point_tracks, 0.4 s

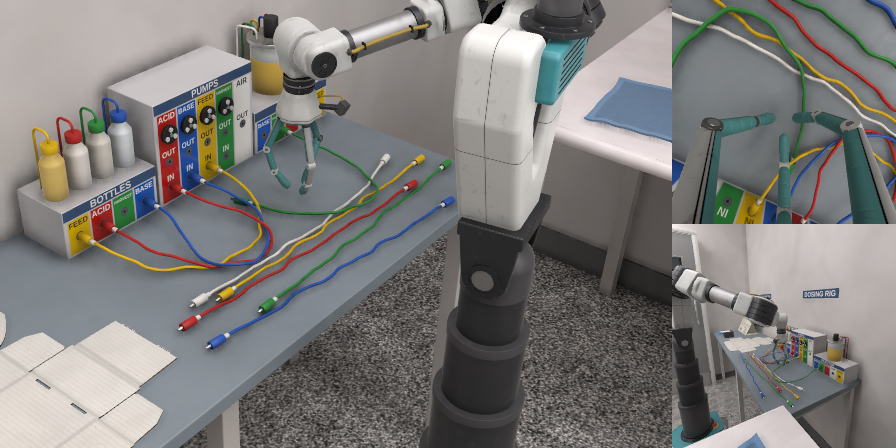R -73 -79 1858, -3 83 56, -58 44 -69, 28, tips 0 -21 200, 18 10 200, -17 10 199. Base. Camera 1795, 3 -83 -55
0: (297.7, 127.5, 1.791)
1: (304.5, 177.4, 1.874)
2: (289.5, 187.5, 1.841)
3: (0.000, -0.021, 0.200)
4: (0.018, 0.010, 0.200)
5: (-0.017, 0.010, 0.199)
base: (0.000, 0.000, 0.000)

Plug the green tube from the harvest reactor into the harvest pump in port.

0: (294.8, 132.6, 1.775)
1: (299.7, 182.0, 1.860)
2: (288.8, 193.8, 1.823)
3: (0.000, -0.020, 0.200)
5: (-0.017, 0.010, 0.200)
